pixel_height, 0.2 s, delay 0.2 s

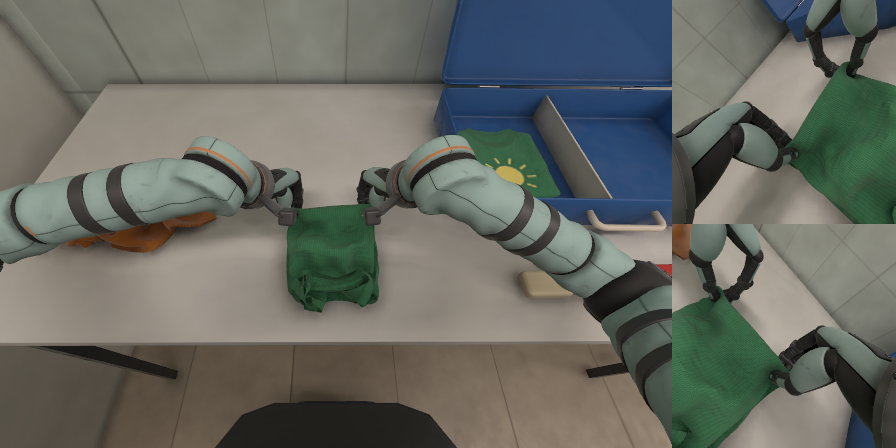R 55 419 307, -13 99 -4, -31 0 95, 3, tips 14 34 103, 17 49 105, 4 49 105. L -71 420 306, 13 99 -4, -30 0 -95, 2, tips 13 -33 103, 14 -47 106, 3 -47 104. Base. Head 0 44. Camera 496, 0 83 55, 100 0 0

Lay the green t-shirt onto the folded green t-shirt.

R369206113500497500497t501514494i499487495m500495498 L291207113500503500498t502483493i502515494m500504498 B500500500
